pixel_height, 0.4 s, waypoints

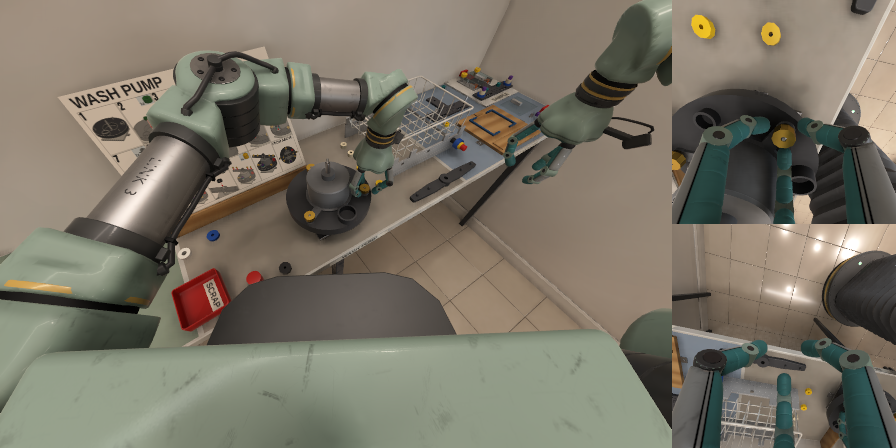R 411 345 361, 0 100 1, -96 0 -27, 45, tips 0 -30 147, 26 15 146, -26 15 146. L 78 461 407, -8 100 -1, 96 8 -27, 37, tips 0 26 146, 23 -13 147, -23 -13 146. Base. Camera 556, 0 85 53, 100 0 0

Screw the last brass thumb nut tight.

R526166211500500500501t500500500i500500500m500500500 L364185097501463492501t500501501i501500499m500500500 B500500500
